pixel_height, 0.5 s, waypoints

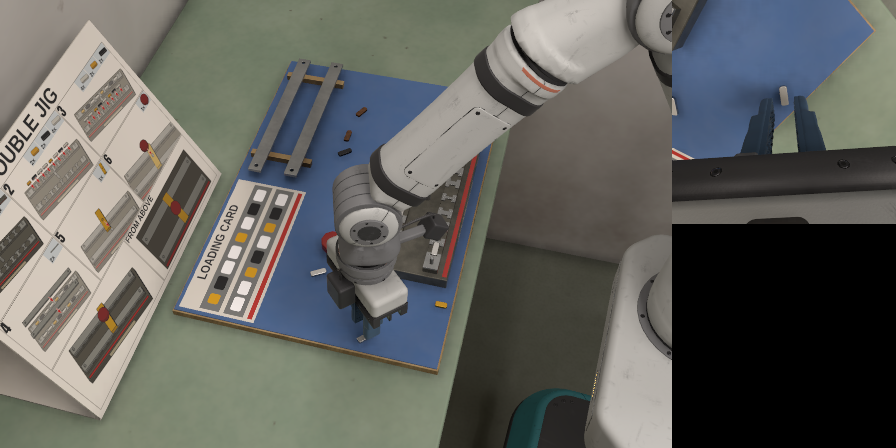R 8 939 609, -1 100 0, 49 1 -87, 18. Camera 991, -2 77 63, 100 3 0

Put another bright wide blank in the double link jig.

R365332026500496500500
